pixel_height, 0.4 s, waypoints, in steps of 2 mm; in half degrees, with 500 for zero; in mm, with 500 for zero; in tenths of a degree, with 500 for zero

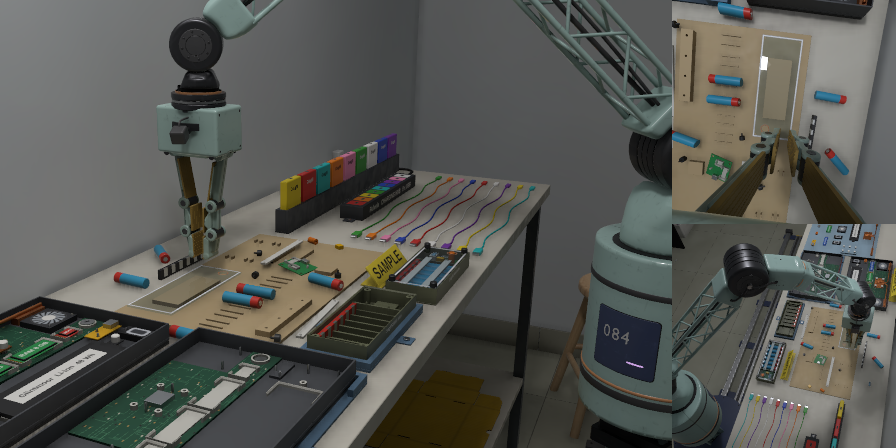R -222 416 1304, 0 100 0, -91 0 41, 16. Base. Camera 1299, 1 28 96, 100 -2 0

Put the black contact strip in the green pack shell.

R182239437501500502501 B500500500
